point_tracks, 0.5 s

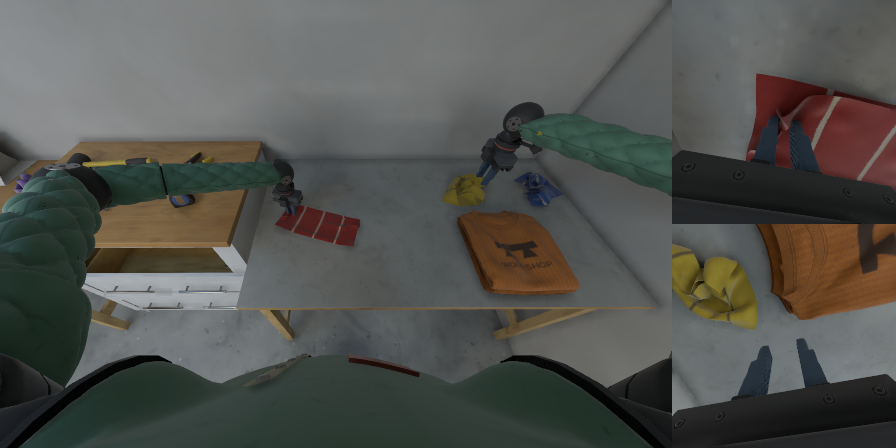R 514 -162 785, 0 60 80, 0 80 -60, 32. L -191 -53 963, 1 61 80, 96 22 -18, 16. Base. Head 0 53. Camera 1553, 0 -60 -80
0: (502.5, 147.0, 0.689)
1: (479.0, 172.0, 0.800)
2: (484.9, 182.0, 0.769)
10: (285.4, 190.6, 0.868)
11: (294.4, 211.6, 0.960)
12: (286.8, 209.8, 0.967)
base: (0.000, 0.000, 0.000)
head: (0.000, 0.919)

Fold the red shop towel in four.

10: (285.2, 191.2, 0.871)
11: (293.6, 211.9, 0.963)
12: (287.2, 210.4, 0.969)
head: (-0.001, 0.919)
